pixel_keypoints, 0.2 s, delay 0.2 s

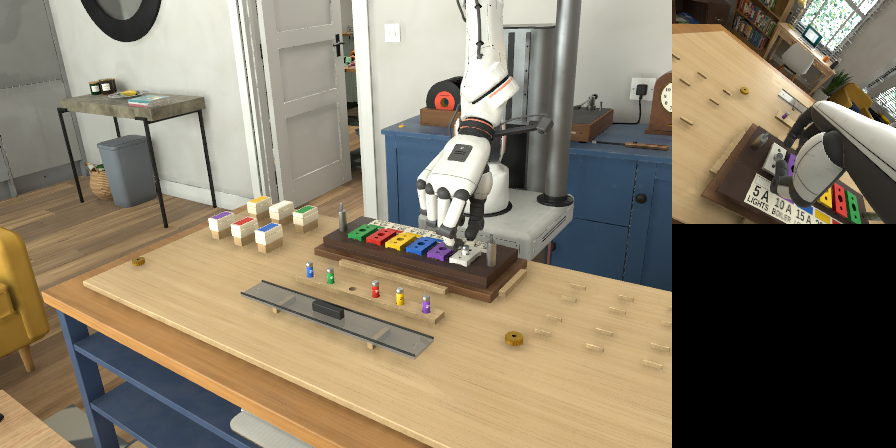R 229 38 1047, 5 94 35, -62 30 -72, 13, tips 24 42 155, 24 92 156, 9 61 98, -14 59 86, -32 58 77. Base. Camera 1358, -7 -93 -37

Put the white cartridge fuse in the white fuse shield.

R624422498626513500617524496t501499500i500500500m500501506r500497506l502497505 B500500500
